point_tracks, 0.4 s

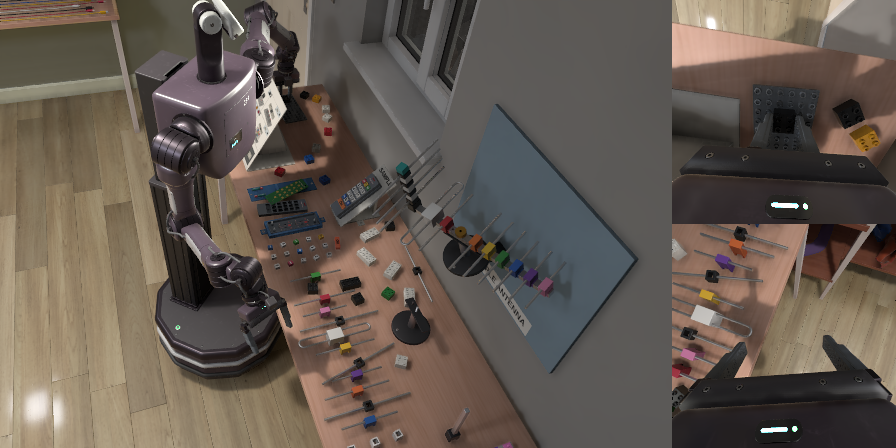R -175 305 1533, 27 86 43, -70 48 -53, 110. L -221 -554 2435, -8 68 73, 92 -24 33, 30. Base. Camera 1448, 9 -68 -73
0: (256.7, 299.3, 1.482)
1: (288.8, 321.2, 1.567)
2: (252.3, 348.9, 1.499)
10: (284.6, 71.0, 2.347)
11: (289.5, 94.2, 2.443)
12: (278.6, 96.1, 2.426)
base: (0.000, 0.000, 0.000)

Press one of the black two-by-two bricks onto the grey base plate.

0: (256.7, 299.2, 1.482)
1: (288.8, 321.1, 1.567)
2: (252.4, 348.8, 1.499)
10: (284.5, 71.0, 2.348)
11: (291.6, 94.0, 2.447)
12: (276.3, 96.7, 2.424)
